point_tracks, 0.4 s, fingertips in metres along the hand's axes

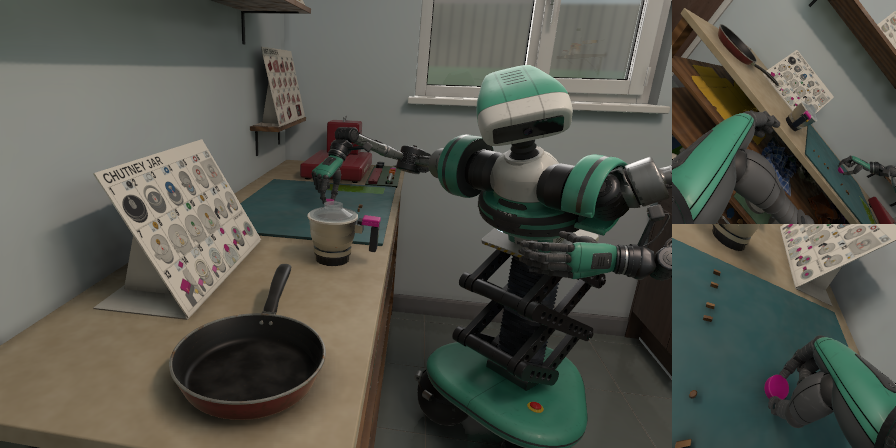R -24 -81 1497, -3 95 31, -63 22 -74, 15, tips 15 26 124, 15 66 125, 6 45 63, -10 43 56, -22 42 51. L 449 35 1001, -54 -24 80, 84 -17 52, 96, tips 15 22 118, 21 -115 119, 4 -116 120, -13 -116 117, -28 -112 96. Base. Camera 1244, 3 -95 -32
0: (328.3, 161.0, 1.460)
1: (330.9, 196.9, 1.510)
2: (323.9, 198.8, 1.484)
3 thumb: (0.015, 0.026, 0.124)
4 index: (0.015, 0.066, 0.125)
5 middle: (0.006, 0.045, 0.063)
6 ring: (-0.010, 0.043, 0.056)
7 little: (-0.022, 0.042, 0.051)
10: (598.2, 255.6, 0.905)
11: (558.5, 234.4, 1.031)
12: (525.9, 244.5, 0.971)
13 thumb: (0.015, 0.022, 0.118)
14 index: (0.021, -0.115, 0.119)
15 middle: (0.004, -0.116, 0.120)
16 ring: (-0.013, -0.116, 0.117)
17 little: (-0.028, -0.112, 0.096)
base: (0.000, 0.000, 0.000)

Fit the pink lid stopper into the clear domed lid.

0: (332.4, 149.7, 1.382)
1: (333.5, 188.2, 1.428)
2: (329.4, 189.3, 1.413)
3 thumb: (0.018, 0.054, 0.114)
4 index: (0.019, 0.039, 0.114)
7 little: (-0.022, 0.042, 0.050)
10: (598.3, 255.7, 0.905)
11: (558.5, 234.5, 1.031)
12: (526.0, 244.6, 0.971)
14 index: (0.021, -0.114, 0.119)
15 middle: (0.004, -0.115, 0.120)
17 little: (-0.028, -0.113, 0.096)
